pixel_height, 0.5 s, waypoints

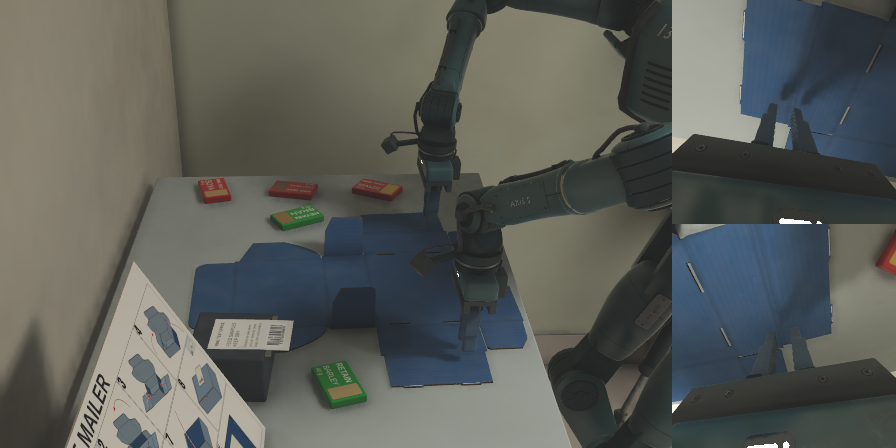R 165 813 1634, -5 100 4, -7 -5 100, 20. L 185 814 1221, -6 100 -3, -4 3 100, 21. Base. Camera 850, -1 45 89, 100 1 0

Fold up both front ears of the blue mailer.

R455223009502500494500 L502355009499500495500
